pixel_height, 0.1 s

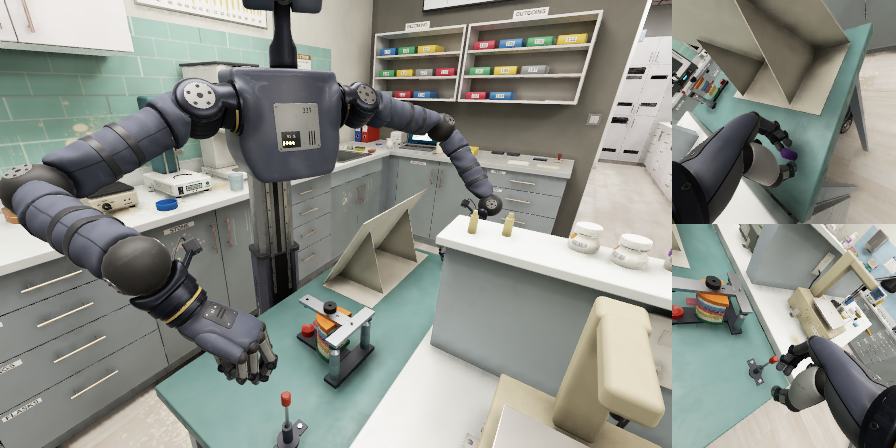R -137 395 349, 1 100 0, 100 -1 -1, 23, tips 15 28 124, 23 66 125, 6 66 125, -10 40 66, -21 39 60. L 408 541 962, 0 100 0, 97 0 26, 23, tips 15 -28 124, 24 -66 126, 6 -66 125, -10 -40 66, -21 -39 59. Base. Camera 566, 0 39 92, 100 -1 0

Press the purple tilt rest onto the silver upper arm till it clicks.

R243371172500500500501t500500500i500500500m500500500r500500500l500500500 L450257026500500500492t500496500i500506499m500504500r500500500l500500499
